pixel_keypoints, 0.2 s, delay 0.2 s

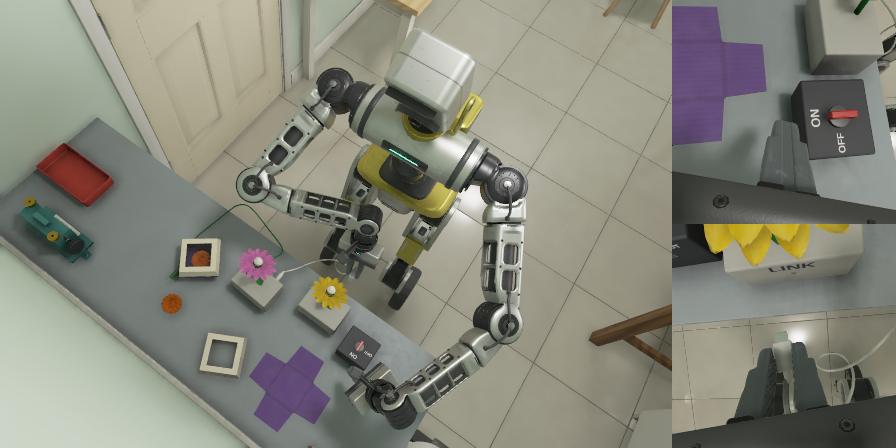R 49 131 1321, -15 67 72, -89 -42 20, 16. L 41 365 1184, -42 -9 90, 77 -56 30, 0. Base. Camera 1338, 7 -40 -91

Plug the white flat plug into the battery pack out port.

R558567497543615486537608483 B500500500
